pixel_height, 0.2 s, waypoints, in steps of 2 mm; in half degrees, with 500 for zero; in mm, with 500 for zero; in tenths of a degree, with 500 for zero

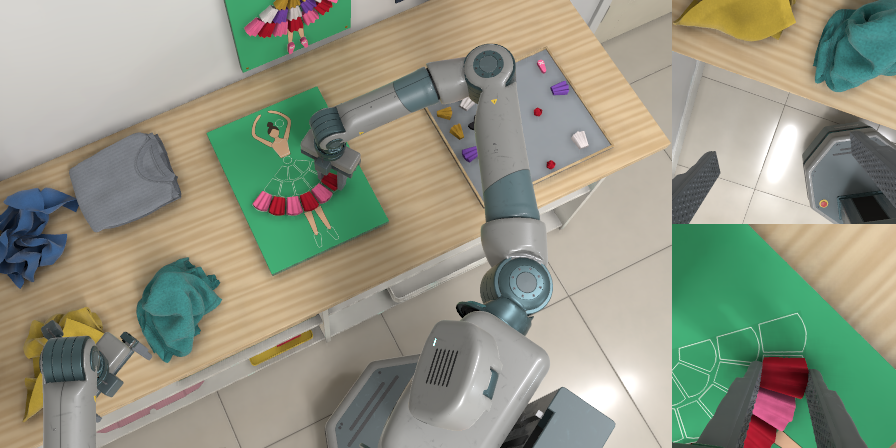R -30 1634 704, 0 100 -1, 87 0 -50, 43. L -413 1375 185, 0 100 0, 59 0 81, 128. Base. Camera 2479, -1 94 34, 100 1 0

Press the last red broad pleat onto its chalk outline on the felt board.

R331179419500500500494 L119384552 B500500500
